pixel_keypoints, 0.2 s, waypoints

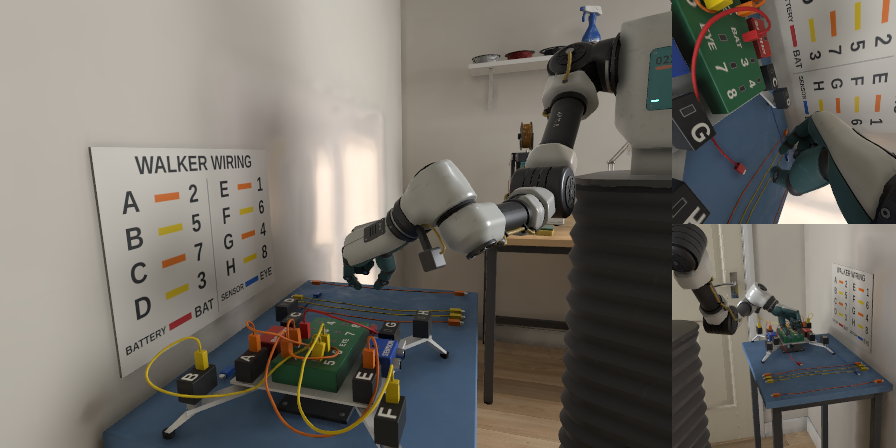R 55 104 686, 8 70 71, -99 1 10, 9, tips 15 30 124, 15 64 126, 6 44 74, -10 40 66, -21 39 60. Base. Camera 324, -4 -99 -16

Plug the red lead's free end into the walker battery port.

R533558519541611531527611530t500500500i500500500m500499500r500500500l500500500 B500500500
